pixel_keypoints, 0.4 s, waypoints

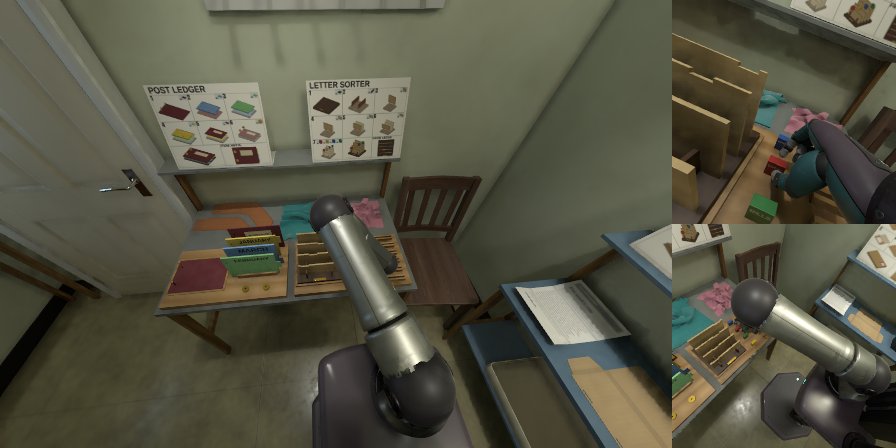R 72 119 979, -37 43 83, -10 -90 42, 12, tips 15 28 124, 16 65 125, 6 44 74, -10 40 66, -21 39 59. Base. Camera 868, 0 -67 -75

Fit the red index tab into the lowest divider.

R528525504516543507515537501t500505500i500495500m500500500r500500500l500500500
